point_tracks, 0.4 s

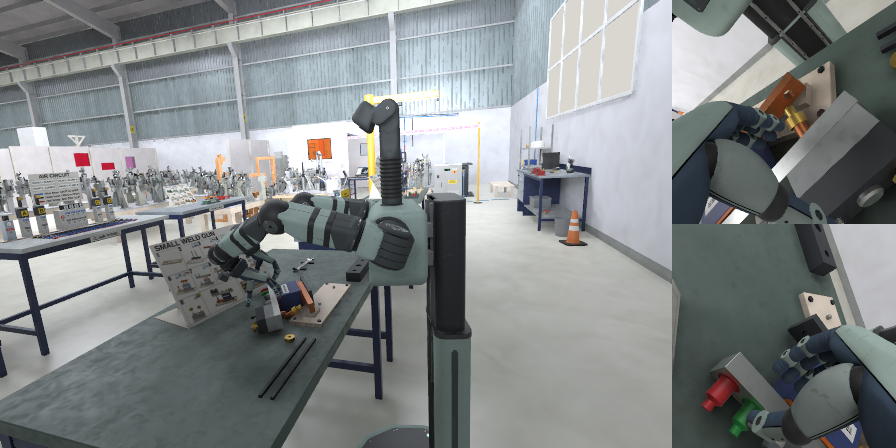R -264 204 1339, -1 99 14, 96 -3 27, 38, tips 12 14 105, 17 64 105, 3 65 105, -10 65 102. L -231 242 1119, 18 97 18, -95 22 -23, 81, tips 13 11 103, 18 -89 104, 3 -90 105, -10 -90 102. Base. Camera 518, -6 -98 -19
0: (265.4, 245.7, 1.322)
1: (258.2, 277.0, 1.331)
2: (273.6, 275.9, 1.347)
3: (0.012, 0.014, 0.105)
4: (0.017, 0.064, 0.105)
5: (0.003, 0.065, 0.105)
6: (-0.010, 0.065, 0.102)
10: (254.5, 263.4, 1.097)
11: (246.9, 303.1, 1.107)
12: (278.3, 294.8, 1.130)
13: (0.013, 0.011, 0.103)
14: (0.018, -0.089, 0.104)
15: (0.003, -0.090, 0.105)
16: (-0.010, -0.090, 0.102)
base: (0.000, 0.000, 0.000)

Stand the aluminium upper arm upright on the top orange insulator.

0: (267.8, 247.5, 1.327)
1: (260.1, 278.6, 1.336)
2: (275.4, 277.8, 1.350)
3: (0.013, 0.014, 0.105)
4: (0.017, 0.065, 0.105)
10: (255.8, 266.4, 1.100)
11: (248.6, 306.0, 1.112)
12: (279.8, 297.4, 1.134)
13: (0.013, 0.010, 0.104)
15: (0.003, -0.089, 0.105)
